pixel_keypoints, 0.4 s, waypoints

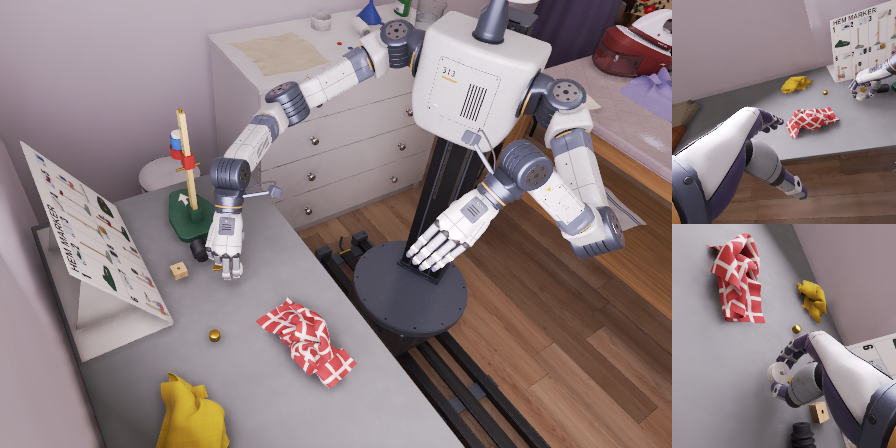R -239 100 1200, -10 70 70, 0 71 -71, 28, tips 15 25 124, 24 69 125, 6 67 125, -9 41 57, -21 41 52. L 185 30 997, -35 48 80, 66 -48 58, 96, tips 15 12 123, 21 -106 124, 4 -106 125, -13 -107 122, -28 -104 102. Base. Camera 991, 10 -70 -70

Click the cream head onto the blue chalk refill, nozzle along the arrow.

R397443513402493507396508517t502524493i498489497m500489496r499501499l500500500 L627474501609499500576543500 B500500500
